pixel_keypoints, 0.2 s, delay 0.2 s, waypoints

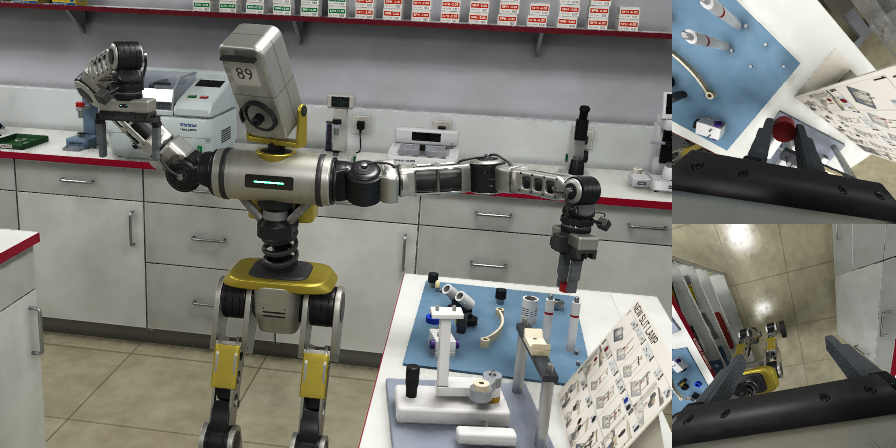R -451 -154 1771, -4 96 28, -99 -8 13, 110. L 503 131 1770, -8 97 24, 28 25 -93, 29. Base. Camera 846, 4 -96 -28

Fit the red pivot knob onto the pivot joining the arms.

R292311500 L724508478721593481712584477 B499500500
